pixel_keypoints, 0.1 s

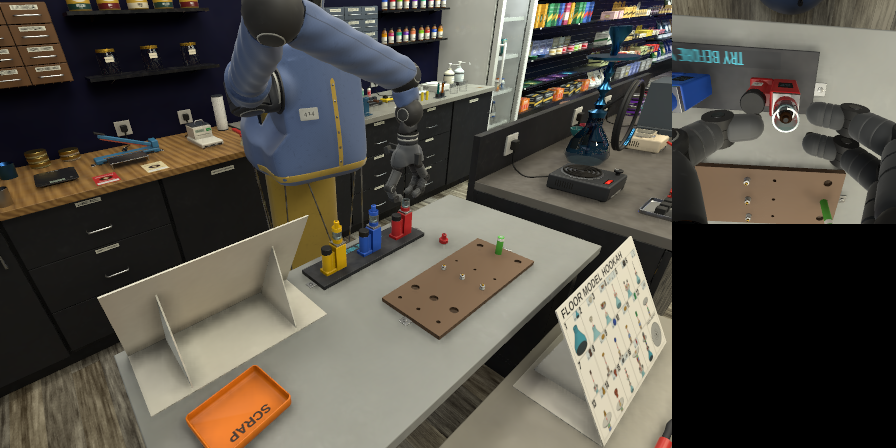R 218 -83 1166, 5 88 48, 78 -33 54, 35, tips 0 -29 159, 15 28 160, -15 28 160. Base. Camera 640, -5 -88 -48

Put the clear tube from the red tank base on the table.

R569413507563470509572464505t500502499i500499500m500499500 B500500500
